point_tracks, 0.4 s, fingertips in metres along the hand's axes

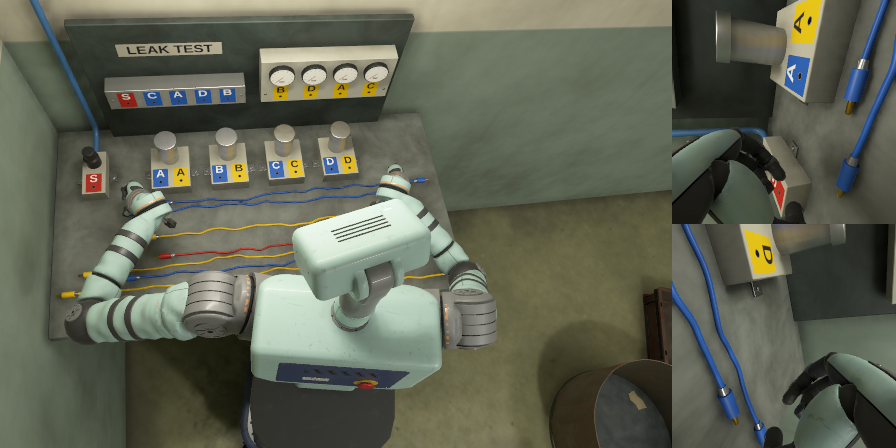R 192 -118 1496, 43 28 86, -17 -91 38, 15, tips 13 19 90, 14 57 91, 5 37 62. L -554 -54 1352, -69 38 61, 15 91 -39, 14, tips 14 -20 90, 14 -57 91, 5 -37 63. Base. Camera 1340, 14 -41 -90
0: (387.1, 166.6, 1.393)
1: (402.6, 187.6, 1.490)
2: (399.9, 176.9, 1.503)
3 thumb: (0.013, 0.019, 0.090)
4 index: (0.014, 0.057, 0.091)
5 middle: (0.005, 0.037, 0.062)
10: (144.6, 182.9, 1.278)
11: (123.1, 208.3, 1.345)
12: (123.3, 196.6, 1.359)
13 thumb: (0.014, -0.020, 0.090)
14 index: (0.014, -0.057, 0.091)
15 middle: (0.005, -0.037, 0.063)
base: (0.000, 0.000, 0.000)

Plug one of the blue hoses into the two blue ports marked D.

0: (386.5, 168.4, 1.401)
1: (401.8, 189.0, 1.497)
2: (399.2, 178.6, 1.511)
3 thumb: (0.013, 0.021, 0.090)
4 index: (0.014, 0.059, 0.091)
5 middle: (0.005, 0.037, 0.063)
10: (145.2, 184.3, 1.285)
11: (123.7, 209.3, 1.352)
12: (123.9, 197.7, 1.365)
14 index: (0.014, -0.058, 0.091)
15 middle: (0.005, -0.036, 0.063)
